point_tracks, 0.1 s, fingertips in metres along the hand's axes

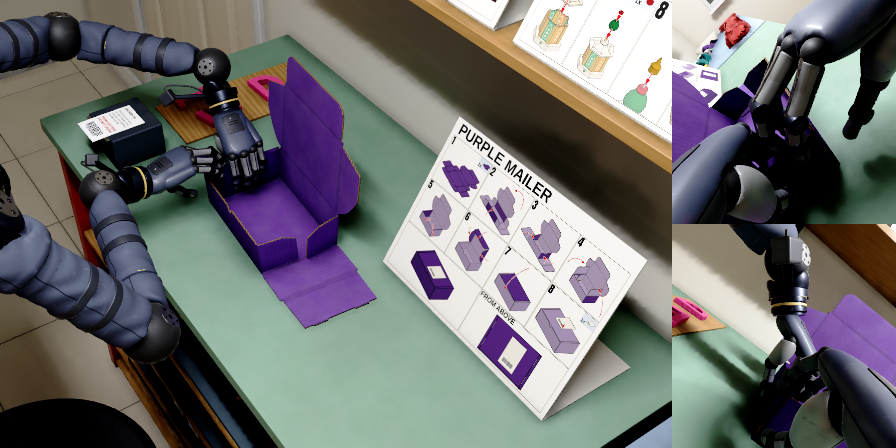R -257 -85 1781, 50 32 81, 62 -79 -7, 52, tips 15 17 125, 21 77 126, 3 91 126, -12 77 122, -27 79 109. L -195 -86 1826, 4 77 63, -46 -55 70, 5, tips 15 -38 123, 21 -58 125, 3 -59 125, -12 -58 121, -28 -59 109. Base. Camera 1182, -1 -75 -67
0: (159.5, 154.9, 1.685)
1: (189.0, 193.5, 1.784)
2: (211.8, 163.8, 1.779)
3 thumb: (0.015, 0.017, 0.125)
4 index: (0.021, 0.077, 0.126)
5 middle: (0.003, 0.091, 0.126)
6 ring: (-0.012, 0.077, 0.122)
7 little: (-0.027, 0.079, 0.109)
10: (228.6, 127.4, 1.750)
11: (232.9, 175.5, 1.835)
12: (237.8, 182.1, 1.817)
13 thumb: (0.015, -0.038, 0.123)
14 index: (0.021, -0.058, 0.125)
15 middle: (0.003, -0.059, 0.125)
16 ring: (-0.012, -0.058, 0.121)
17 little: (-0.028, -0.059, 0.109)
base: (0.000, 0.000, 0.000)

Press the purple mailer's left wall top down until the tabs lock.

0: (166.1, 162.1, 1.700)
1: (193.5, 200.9, 1.796)
2: (213.0, 178.5, 1.796)
3 thumb: (0.015, 0.016, 0.125)
4 index: (0.021, 0.077, 0.125)
5 middle: (0.005, 0.053, 0.117)
7 little: (-0.028, 0.079, 0.109)
10: (229.7, 128.5, 1.753)
11: (233.9, 177.3, 1.836)
12: (237.9, 182.6, 1.822)
13 thumb: (0.018, -0.047, 0.121)
14 index: (0.020, -0.048, 0.122)
15 middle: (0.003, -0.057, 0.124)
16 ring: (-0.012, -0.056, 0.120)
17 little: (-0.027, -0.058, 0.109)
